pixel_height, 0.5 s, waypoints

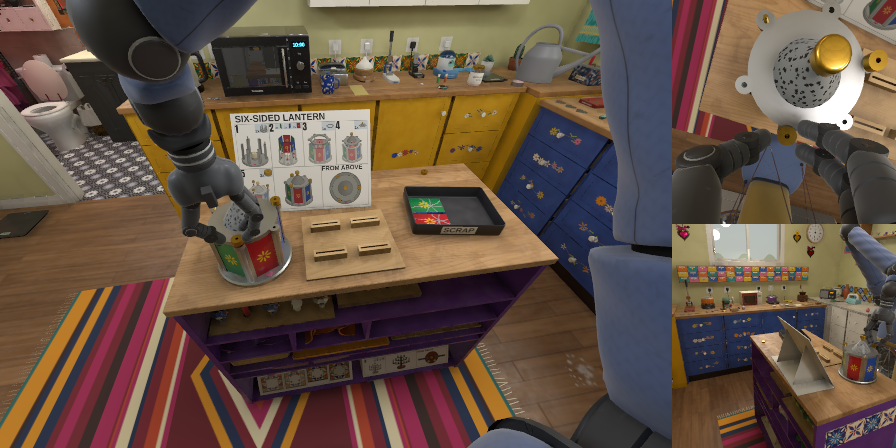R -211 373 374, -1 99 13, 91 -4 41, 28, tips 0 -26 177, 15 24 178, -15 24 178. Camera 555, 0 68 73, 100 0 0

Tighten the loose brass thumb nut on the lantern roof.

R232234176501391487499t500500500i500500500m500500500
